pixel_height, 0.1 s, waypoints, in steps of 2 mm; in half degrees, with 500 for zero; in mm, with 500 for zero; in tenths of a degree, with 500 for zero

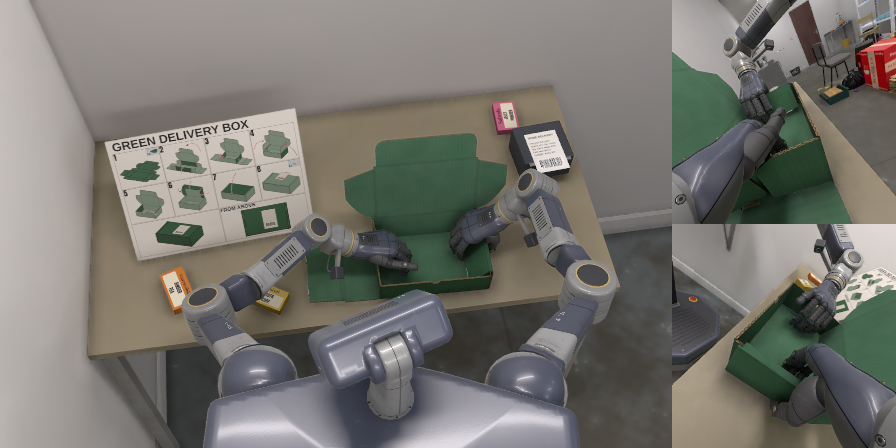R 238 1719 1006, 0 100 -2, -99 0 -10, 41, tips 15 24 124, 21 78 126, 4 81 125, -12 81 122, -28 78 109. L 52 1725 962, 34 93 -12, -93 32 -21, 0, tips 56 -102 75, 21 -67 125, 3 -67 126, -13 -66 122, -33 -67 109. Base. Camera 2539, -4 84 54, 100 5 0

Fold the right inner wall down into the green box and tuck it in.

R475251410500500500481t501513498i499490499m500496500r500498500l500498500 L392274400498499503500t500499500i500500500m499505501r500499499 B500500500
